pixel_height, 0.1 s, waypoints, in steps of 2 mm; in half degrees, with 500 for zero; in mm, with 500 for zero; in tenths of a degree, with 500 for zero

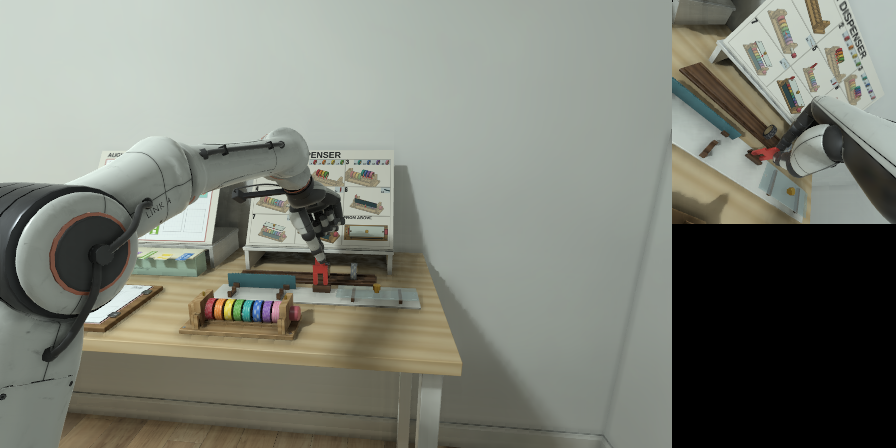R -38 282 808, 28 96 5, 9 -8 99, 0, tips 22 54 176, 24 74 178, 9 61 93, -14 58 83, -30 58 75. Base. Camera 1169, 0 25 97, 100 1 0

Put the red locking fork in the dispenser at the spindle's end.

R314244455500490500500t502515495i502485494m501501497r499501497l500501498 B500500500
